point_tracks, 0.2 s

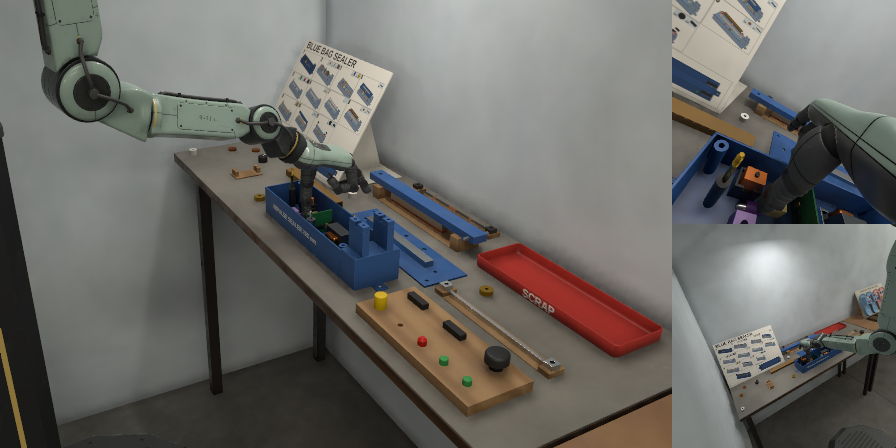R 1 -54 1542, 19 81 56, 91 -36 21, 83, tips 20 -13 147, 19 125 148, 8 52 89, -13 49 80. Base. Camera 671, 2 -90 -43
0: (324.4, 148.4, 1.475)
1: (313.3, 205.9, 1.531)
2: (357.7, 189.0, 1.552)
3: (0.020, -0.013, 0.147)
4: (0.019, 0.125, 0.148)
5: (0.008, 0.052, 0.089)
6: (-0.013, 0.049, 0.080)
base: (0.000, 0.000, 0.000)

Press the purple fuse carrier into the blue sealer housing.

0: (323.9, 149.9, 1.476)
1: (312.9, 207.4, 1.532)
2: (357.0, 190.4, 1.553)
3: (0.019, -0.013, 0.147)
5: (0.007, 0.053, 0.089)
